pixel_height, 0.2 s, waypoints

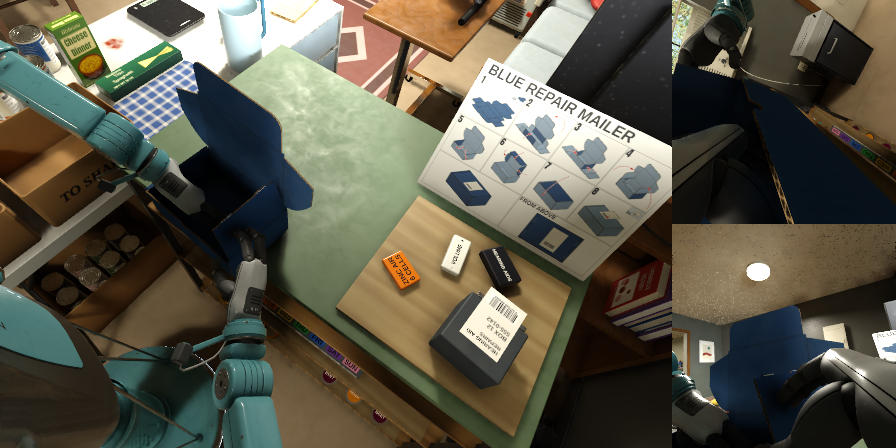R -136 605 284, -52 39 76, 54 -54 64, 51, tips 16 18 125, 20 80 125, 4 86 125. L -212 703 426, 27 92 27, -76 4 65, 60, tips 11 -12 124, 19 -88 125, 4 -88 125. Base. Camera 720, 8 86 50, 100 -9 0

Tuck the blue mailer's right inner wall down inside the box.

R225248115493491490499t499490500i501506500m500500501 L207211003501500503505t504505501i502501500m500500500 B500500500
